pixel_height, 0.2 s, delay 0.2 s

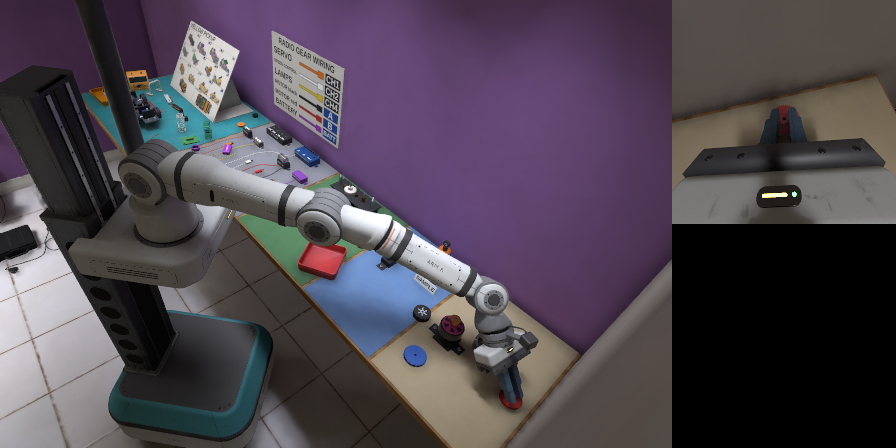R 431 820 390, 34 74 -58, -86 0 -51, 12. Base. Camera 853, 4 67 74, 100 -7 0

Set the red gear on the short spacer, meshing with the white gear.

R526375111500501500496 B500500500
